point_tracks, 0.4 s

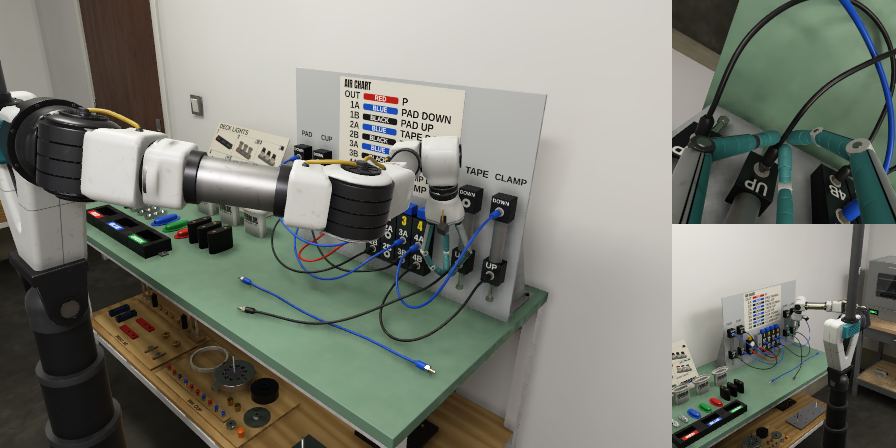R 257 106 1159, 15 83 54, -73 -27 62, 7, tips 0 -11 200, 9 5 200, -7 5 200. Base. Camera 668, 1 -92 -38
0: (444.0, 225.8, 1.094)
1: (450.8, 270.6, 1.150)
2: (440.6, 266.8, 1.167)
3: (0.000, -0.011, 0.200)
4: (0.009, 0.005, 0.200)
5: (-0.007, 0.005, 0.200)
base: (0.000, 0.000, 0.000)

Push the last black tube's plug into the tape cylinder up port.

0: (445.7, 223.5, 1.098)
1: (451.1, 267.8, 1.156)
2: (443.6, 265.0, 1.168)
3: (0.000, -0.009, 0.200)
4: (0.004, 0.003, 0.199)
5: (-0.001, 0.000, 0.199)
